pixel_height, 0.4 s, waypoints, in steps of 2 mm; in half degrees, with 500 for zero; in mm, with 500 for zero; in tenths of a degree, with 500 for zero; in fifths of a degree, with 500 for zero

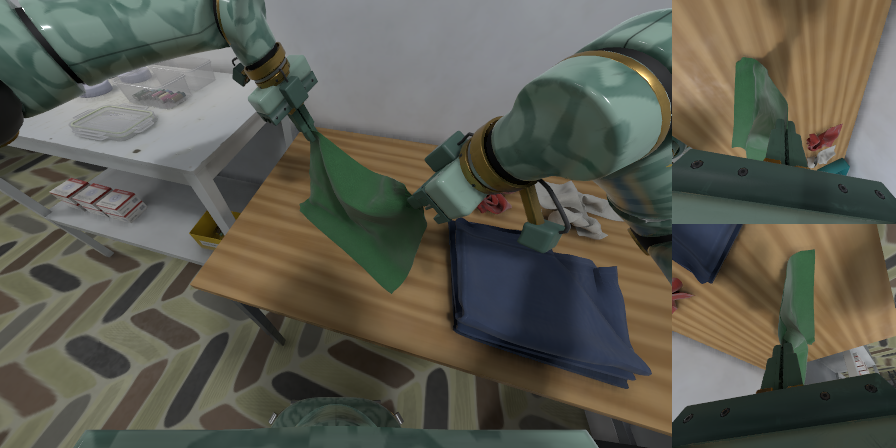R 128 248 243, -21 87 46, -72 18 -67, 2. L -52 249 430, 41 90 12, 64 -38 67, 2. Base. Head 0 52. Camera 1245, 0 79 62, 100 0 0

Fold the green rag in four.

R426200480500500500499 L326141479509498496498 B500500500
